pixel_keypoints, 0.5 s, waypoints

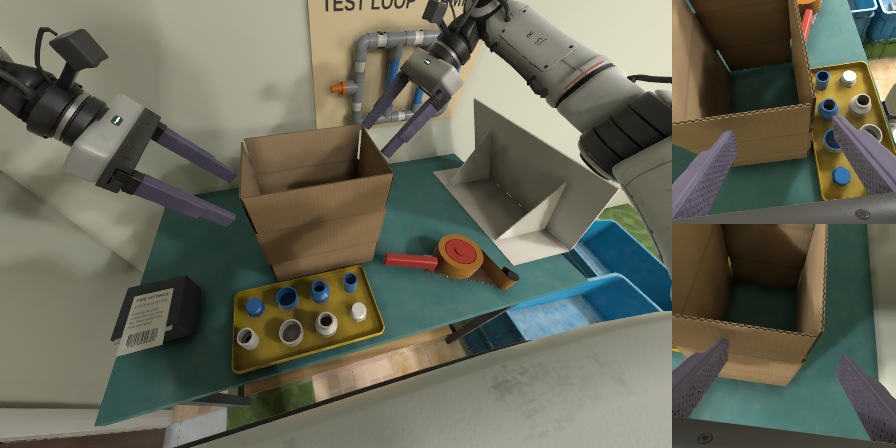R 94 -198 502, -61 62 50, -25 -75 62, 112. L -186 -50 379, 60 38 70, 25 74 -62, 99. Base. Head -14 50. Camera 1337, 0 -64 -77

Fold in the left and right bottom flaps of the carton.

R549322525520417524504369521 L370405606 B500500500
